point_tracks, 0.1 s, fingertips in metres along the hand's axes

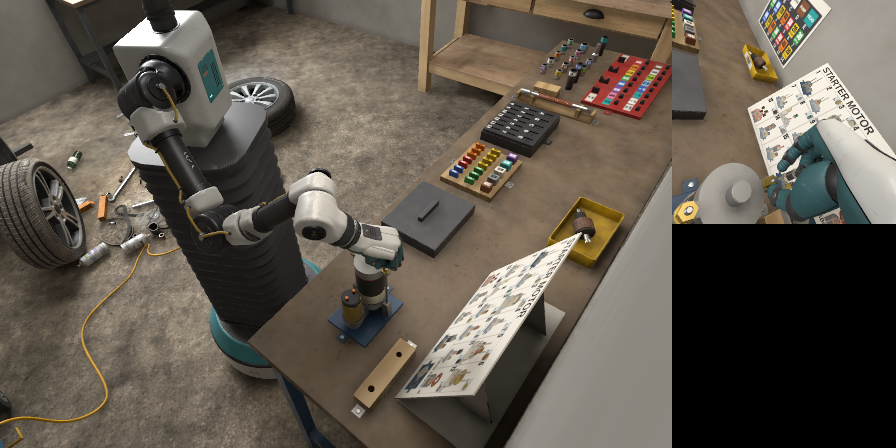R 106 82 943, 22 65 72, 97 -21 -10, 7, tips 15 31 124, 16 63 125, 7 43 74, -10 40 66, -22 39 59. Base. Camera 970, -10 -67 -73
0: (376.2, 224.8, 0.856)
1: (378.4, 262.8, 0.944)
2: (390.9, 260.2, 0.941)
3 thumb: (0.015, 0.031, 0.124)
4 index: (0.016, 0.063, 0.125)
5 middle: (0.007, 0.043, 0.074)
6 ring: (-0.010, 0.040, 0.066)
7 little: (-0.022, 0.039, 0.059)
base: (0.000, 0.000, 0.000)

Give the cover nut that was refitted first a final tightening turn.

0: (376.5, 229.5, 0.866)
1: (378.2, 266.8, 0.954)
2: (391.5, 264.0, 0.951)
3 thumb: (0.015, 0.029, 0.125)
4 index: (0.015, 0.065, 0.125)
5 middle: (0.006, 0.043, 0.074)
7 little: (-0.021, 0.039, 0.059)
